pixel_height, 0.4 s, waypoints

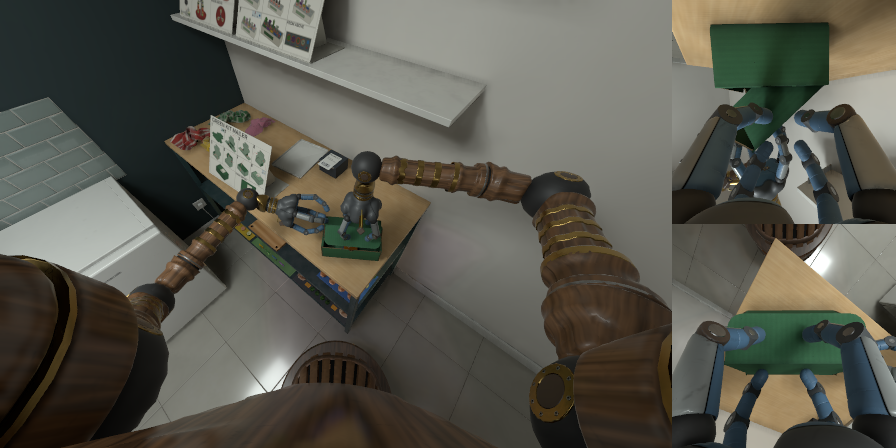R 82 682 454, 0 100 -2, -63 2 77, 79, tips 0 -49 179, 49 0 179, 0 50 179, -50 0 179. L -51 709 521, 95 32 -6, -17 65 74, 53, tips 0 34 179, 36 1 180, -1 -38 179, -36 0 179. Base. Head 5 55. Camera 861, 0 82 57, 100 0 0

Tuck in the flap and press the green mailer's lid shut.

R357232149532500497499t500500500i500500500m500500500r500499500 L322217152500500500480t500491500i489499499m501510500r511500500 B500500500
